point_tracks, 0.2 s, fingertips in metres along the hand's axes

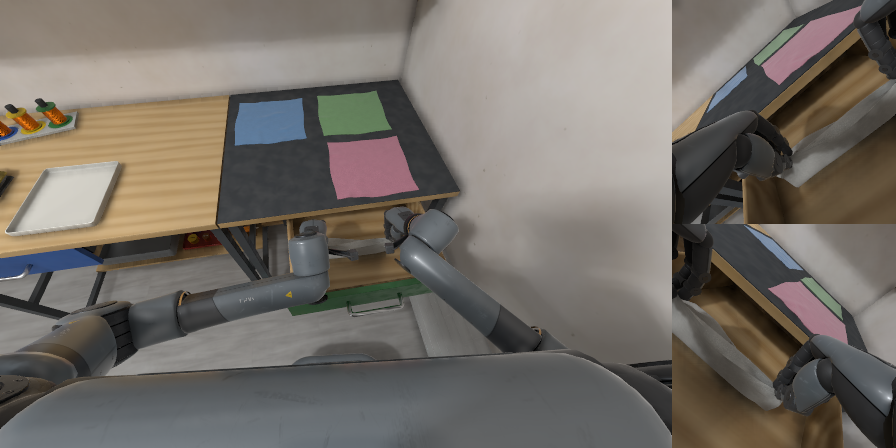R 156 32 727, 0 52 85, -25 -82 50, 0, tips 17 39 121, 23 47 124, 6 46 123, -14 43 56. L -44 63 707, 0 51 86, 9 85 -51, 0, tips 17 -47 123, 25 -60 124, 6 -56 124, -14 -43 56. Base. Head -3 57. Camera 1390, 0 -54 -84
0: (398.3, 210.7, 0.624)
1: (390.8, 237.2, 0.722)
2: (388.3, 231.3, 0.732)
3 thumb: (0.017, 0.039, 0.121)
4 index: (0.023, 0.047, 0.124)
5 middle: (0.006, 0.046, 0.123)
6 ring: (-0.014, 0.043, 0.056)
10: (316.3, 223.4, 0.604)
11: (319.4, 248.7, 0.702)
12: (318.9, 242.2, 0.712)
13 thumb: (0.017, -0.047, 0.123)
14 index: (0.025, -0.060, 0.124)
15 middle: (0.006, -0.056, 0.124)
16 ring: (-0.014, -0.043, 0.056)
base: (0.000, 0.000, 0.000)
head: (-0.051, 1.000)

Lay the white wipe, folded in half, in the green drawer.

0: (398.0, 212.1, 0.627)
1: (391.1, 238.9, 0.723)
2: (388.5, 233.0, 0.734)
3 thumb: (0.020, 0.061, 0.111)
4 index: (0.022, 0.032, 0.117)
5 middle: (0.006, 0.036, 0.116)
6 ring: (-0.013, 0.042, 0.057)
10: (316.8, 224.5, 0.606)
11: (319.8, 250.3, 0.702)
12: (319.3, 243.7, 0.713)
13 thumb: (0.021, -0.073, 0.108)
14 index: (0.024, -0.047, 0.119)
15 middle: (0.006, -0.043, 0.117)
16 ring: (-0.013, -0.042, 0.056)
